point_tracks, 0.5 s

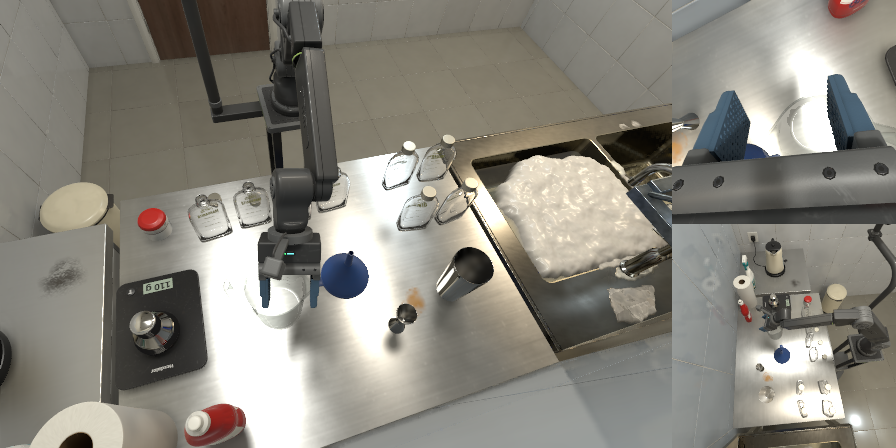R -76 120 574, -4 96 29, -100 -1 -10, 66. Camera 770, 9 -51 -86
0: (289.3, 226.2, 0.539)
1: (315.0, 295.0, 0.578)
2: (262.6, 295.3, 0.570)

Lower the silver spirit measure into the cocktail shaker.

0: (357.7, 230.0, 0.574)
1: (384.7, 288.6, 0.622)
2: (338.4, 298.0, 0.605)
